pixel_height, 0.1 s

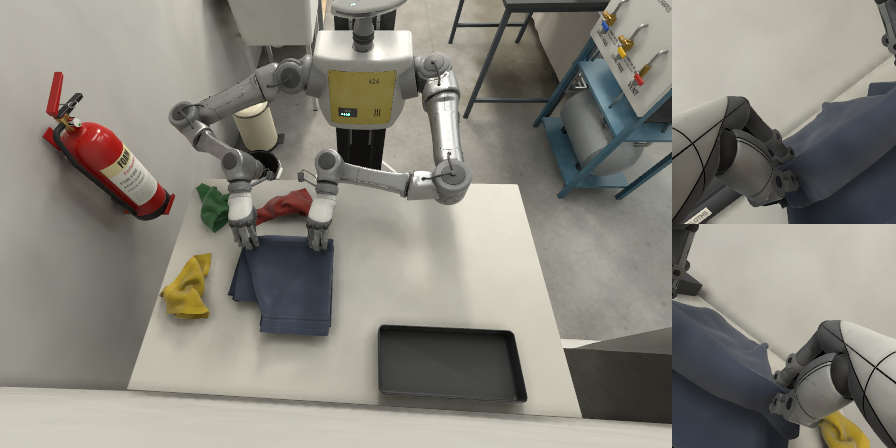R -278 822 400, 5 87 -49, 8 -49 -87, 3, tips 16 37 135, 26 54 136, 8 58 138, -11 53 132. L -93 822 390, -8 87 -49, 14 50 86, 4, tips 16 -36 135, 26 -55 136, 7 -56 137, -11 -54 133. Base. Camera 919, -4 87 49, 100 4 0

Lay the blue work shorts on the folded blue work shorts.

R252241095500500500497t507548475i490473486m497480489r500500499 L315243095500500500496t507453475i492528485m498517490r500502499 B500500500
